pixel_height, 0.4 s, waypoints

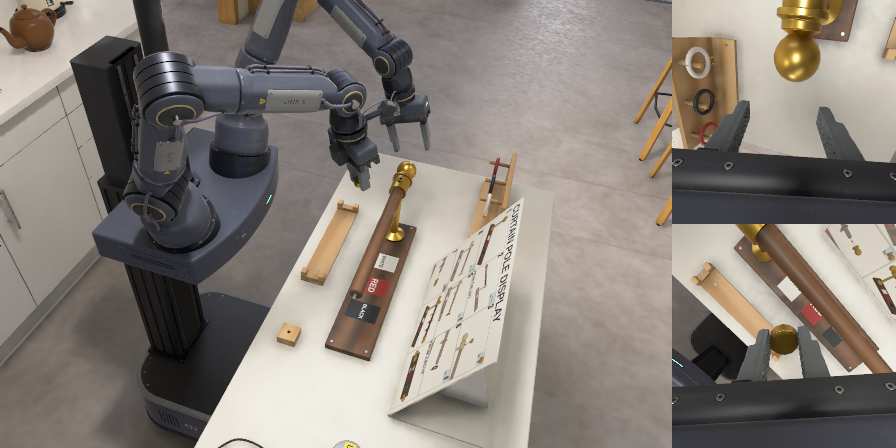R 71 752 940, 20 98 10, 53 -2 -84, 26. L 206 808 1148, 29 95 -12, -90 31 31, 66. Base. Camera 1022, 2 68 73, 100 -3 0

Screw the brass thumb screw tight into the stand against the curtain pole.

R366172275486409510474 L426127227492476502504 B500500500
